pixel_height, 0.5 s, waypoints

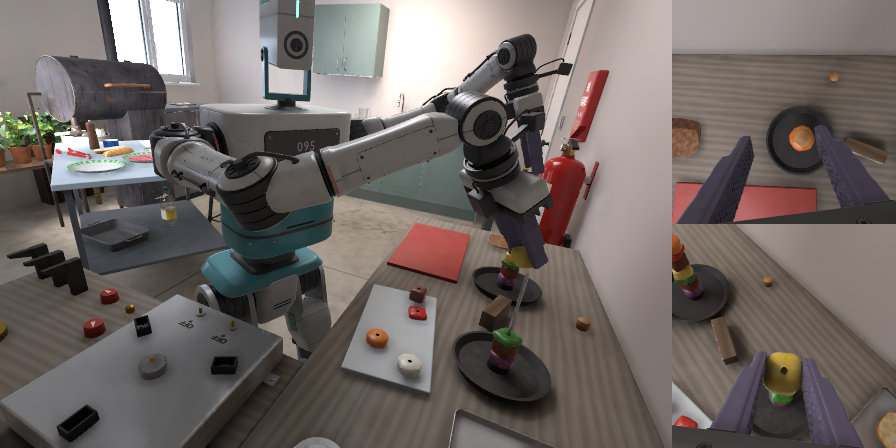R 330 240 501, 58 79 17, 27 1 -96, 36. L 485 157 811, 37 93 -10, -27 0 -96, 65. Base. Camera 490, 3 39 92, 100 -6 0

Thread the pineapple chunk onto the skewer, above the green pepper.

R534254249499499499498 L533164334500500500500 B500500500
